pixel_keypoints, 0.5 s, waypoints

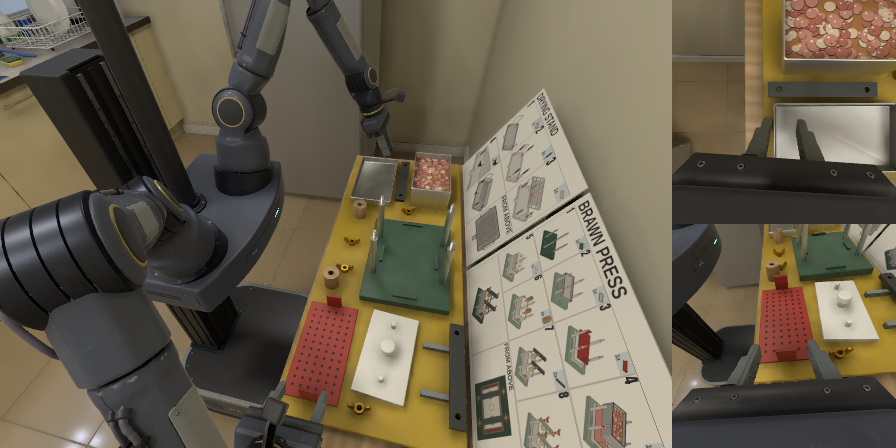R -56 277 558, 22 -16 96, 97 14 -20, 60. L 159 -232 1065, 40 73 55, -31 68 -67, 32. Base. Camera 665, -5 -71 -70

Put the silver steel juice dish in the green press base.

R436842500 L538337514548394518551381518 B500500500
